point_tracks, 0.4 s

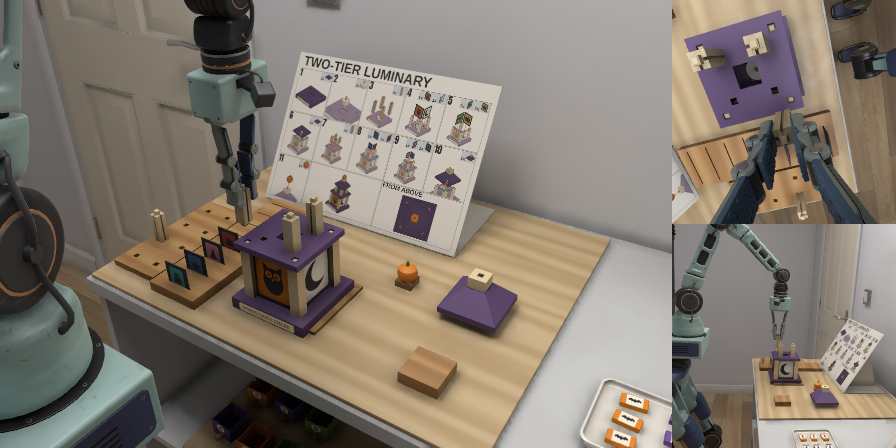R -138 -51 926, 2 85 53, -57 45 -69, 17. Base. Camera 1447, -3 -85 -53
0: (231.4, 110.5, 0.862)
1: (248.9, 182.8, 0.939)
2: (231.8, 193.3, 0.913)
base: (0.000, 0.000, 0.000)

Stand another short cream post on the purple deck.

0: (250.7, 120.1, 0.857)
1: (265.2, 193.5, 0.930)
2: (252.5, 201.7, 0.910)
